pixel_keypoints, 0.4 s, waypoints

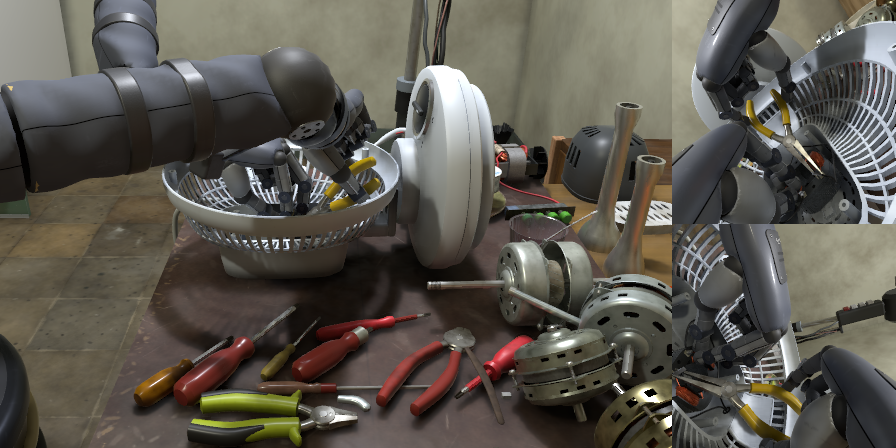R 20 -52 734, 47 59 66, -21 -65 73, 33, tips 14 13 124, 14 78 126, 6 45 63, -10 43 56, -22 41 51. L -62 -7 777, 37 80 47, -93 34 16, 0, tips 14 -40 123, 23 -48 125, 6 -57 125, -10 -41 60, -22 -40 54. Camera 396, 2 -89 -45

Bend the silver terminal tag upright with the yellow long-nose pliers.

R463326493521449507512418491t503524496i503474494m500500500r500500500l500500500 L406376510439508510454500511t502498500i500502499m500507499r500500500l500500500
